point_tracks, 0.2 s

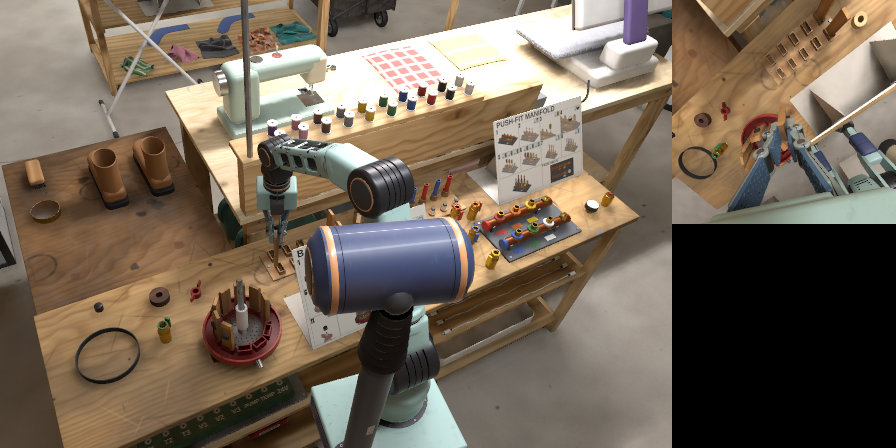R -154 28 1467, -8 67 74, 99 -1 13, 11. Base. Camera 1378, 8 -69 -72
0: (275.6, 201.4, 1.379)
1: (269.3, 234.0, 1.465)
2: (281.3, 233.8, 1.469)
base: (0.000, 0.000, 0.000)

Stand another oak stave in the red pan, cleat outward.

0: (270.6, 210.7, 1.323)
1: (266.9, 244.3, 1.410)
2: (275.0, 244.7, 1.411)
